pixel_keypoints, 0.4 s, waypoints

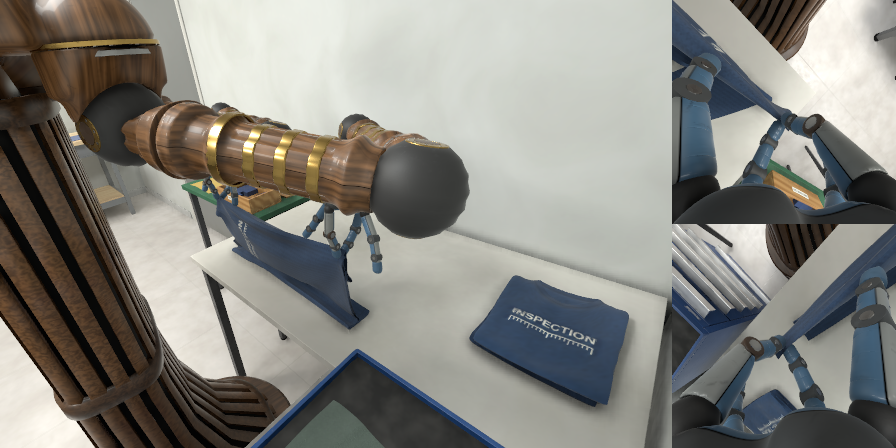R 11 65 822, -13 96 27, 69 -11 71, 0, tips 0 -9 180, 128 0 171, 1 10 180, -116 0 177. L -431 -109 1228, -13 96 26, -69 10 -71, 0, tips 0 7 180, 115 0 177, 1 -11 180, -116 0 177. Base. Camera 694, -8 -88 -47

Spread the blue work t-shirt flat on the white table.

R511466502501539499508536505t500527482i501500499m500463473r500500500 L385406501t500474483m499535474r500500500
